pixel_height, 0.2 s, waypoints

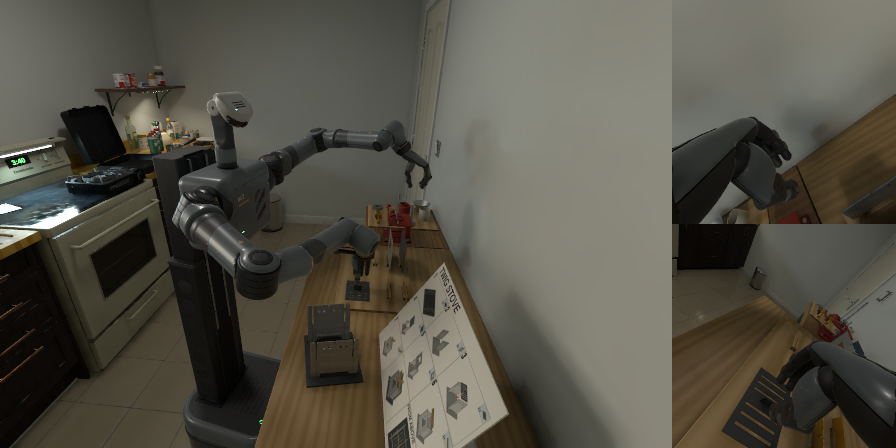R 86 637 953, 0 100 0, 10 0 100, 28, tips 17 25 123, 26 69 125, 6 69 124, -15 70 121. L 321 389 1225, 1 100 -3, -100 2 9, 28, tips 17 -24 123, 25 -69 125, 6 -69 125, -15 -70 121. Camera 710, 1 42 91, 100 -2 0

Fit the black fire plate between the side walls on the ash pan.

R357278061500499500492t500504500i500495500m500496500r500496500 L415183321500500500499t500500500i500500500m500500500r500500500
